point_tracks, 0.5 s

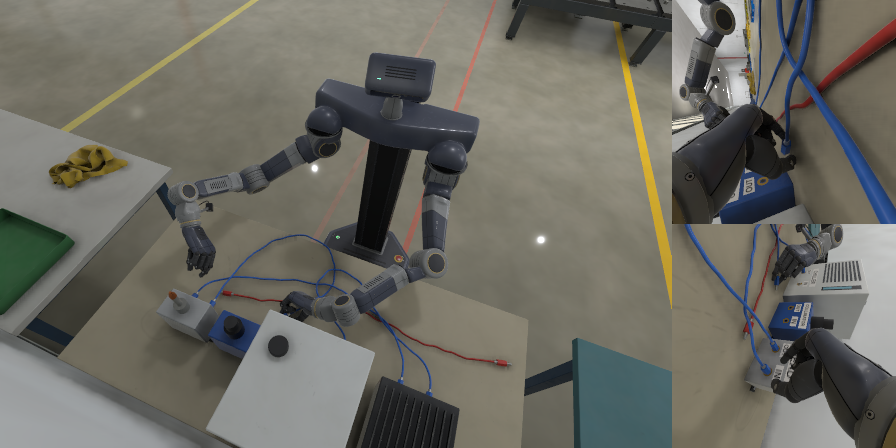R -430 142 1037, -37 90 22, 87 42 -26, 16, tips 15 25 124, 15 68 125, 7 43 74, -10 40 66, -22 39 59. L -158 294 1070, -69 65 32, 46 73 -50, 15, tips 14 -25 124, 15 -68 125, 7 -43 75, -10 -40 66, -21 -39 59. Base. Camera 1058, 4 -58 -81
0: (206.6, 234.4, 1.010)
1: (191.0, 266.5, 1.042)
2: (199.8, 271.8, 1.033)
3: (0.015, 0.025, 0.124)
4: (0.015, 0.068, 0.125)
5: (0.007, 0.043, 0.074)
6: (-0.010, 0.040, 0.066)
7: (-0.022, 0.039, 0.059)
10: (310.2, 293.4, 1.031)
11: (287.4, 320.3, 1.061)
12: (283.1, 310.6, 1.079)
13: (0.014, -0.025, 0.124)
14: (0.015, -0.068, 0.125)
15: (0.007, -0.043, 0.075)
16: (-0.010, -0.040, 0.066)
17: (-0.021, -0.039, 0.059)
base: (0.000, 0.000, 0.000)

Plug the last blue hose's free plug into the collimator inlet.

0: (206.6, 234.4, 1.010)
1: (191.0, 266.6, 1.042)
2: (199.8, 271.9, 1.033)
7: (-0.021, 0.039, 0.059)
10: (310.3, 293.3, 1.029)
11: (286.9, 318.7, 1.063)
12: (283.9, 312.0, 1.075)
13: (0.015, -0.032, 0.124)
14: (0.016, -0.059, 0.125)
16: (-0.010, -0.040, 0.067)
